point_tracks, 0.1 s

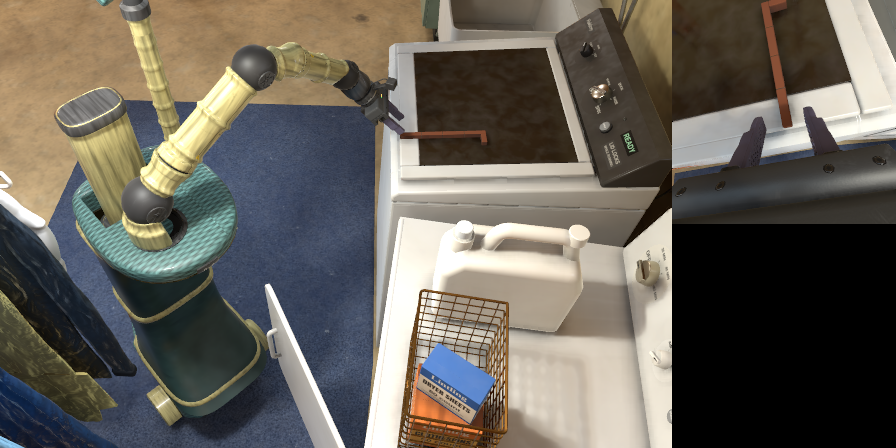R 177 -282 1642, 69 47 55, -5 79 -61, 47. Camera 2139, -1 -62 -79
0: (369.9, 97.1, 1.576)
1: (398.1, 114.0, 1.663)
2: (398.6, 130.4, 1.622)

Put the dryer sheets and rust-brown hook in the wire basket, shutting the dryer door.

0: (369.9, 97.3, 1.575)
1: (398.1, 114.1, 1.662)
2: (398.7, 130.5, 1.621)
